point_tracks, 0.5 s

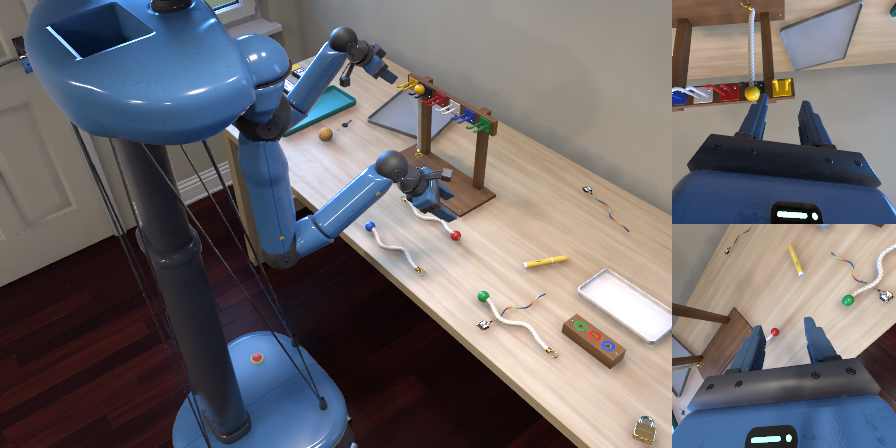R 279 -44 1621, 68 38 62, 0 85 -53, 55. L 150 -439 1904, 58 20 79, -47 -71 52, 44. Base. Camera 1288, -7 -74 -66
0: (418.4, 184.9, 1.547)
1: (446.2, 192.8, 1.641)
2: (449.0, 218.0, 1.601)
10: (363.9, 55.9, 1.810)
11: (380.9, 65.9, 1.921)
12: (392.1, 78.9, 1.888)
base: (0.000, 0.000, 0.000)

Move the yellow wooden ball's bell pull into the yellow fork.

0: (418.3, 185.0, 1.547)
1: (446.2, 192.8, 1.641)
2: (449.0, 218.1, 1.602)
10: (384.0, 60.9, 1.791)
11: (399.5, 74.9, 1.903)
12: (414.0, 83.3, 1.862)
